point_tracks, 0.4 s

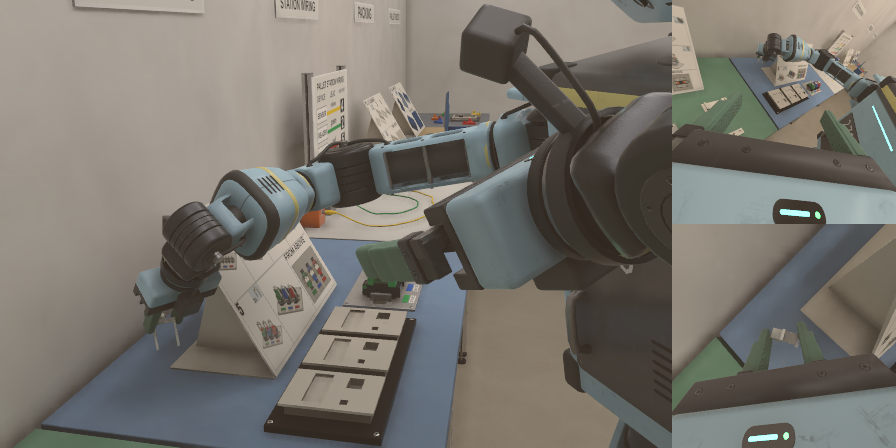R -266 148 1009, -39 63 67, 74 -21 64, 36. L 74 -3 425, -36 9 93, 83 -43 36, 110. Base. Camera 542, -3 -96 -28
0: (181.1, 273.7, 0.929)
1: (145.9, 324.5, 0.991)
2: (179.1, 313.4, 1.027)
10: (578.1, 193.0, 0.313)
11: (520.8, 176.9, 0.448)
12: (367.7, 263.1, 0.401)
base: (0.000, 0.000, 0.000)

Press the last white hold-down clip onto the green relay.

0: (233.5, 223.7, 0.933)
1: (203.3, 285.5, 0.986)
2: (213.0, 281.7, 1.002)
10: (578.3, 192.2, 0.313)
11: (520.9, 176.6, 0.448)
12: (367.9, 262.7, 0.402)
